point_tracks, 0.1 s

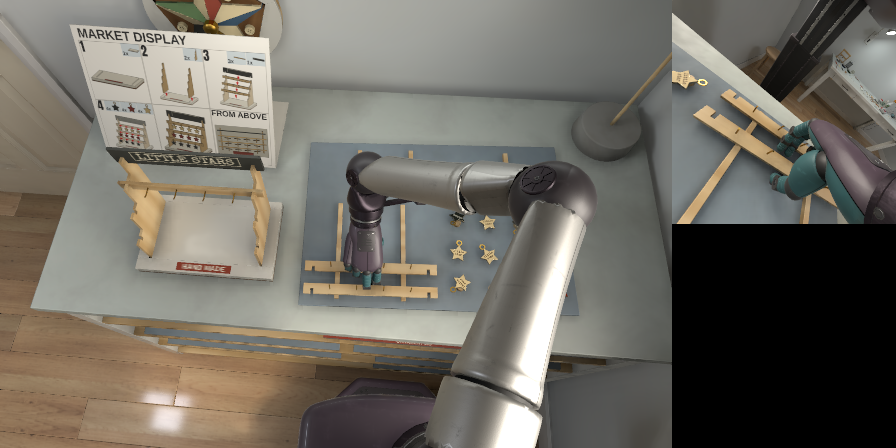R 74 92 1001, 3 38 92, -4 92 -38, 33, tips 15 23 125, 23 71 126, 6 70 125, -10 40 66, -22 39 59. Base. Camera 988, -4 -38 -92
0: (372.0, 247.2, 0.891)
1: (370.0, 254.3, 1.011)
2: (369.6, 278.2, 0.991)
3: (0.015, 0.023, 0.125)
4: (0.023, 0.071, 0.126)
5: (0.006, 0.070, 0.125)
6: (-0.010, 0.040, 0.066)
7: (-0.022, 0.039, 0.059)
base: (0.000, 0.000, 0.000)

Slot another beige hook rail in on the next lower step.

0: (371.9, 247.7, 0.892)
1: (370.0, 256.2, 1.011)
2: (369.6, 276.7, 0.994)
3: (0.015, 0.029, 0.125)
4: (0.023, 0.065, 0.126)
5: (0.006, 0.066, 0.126)
7: (-0.021, 0.039, 0.059)
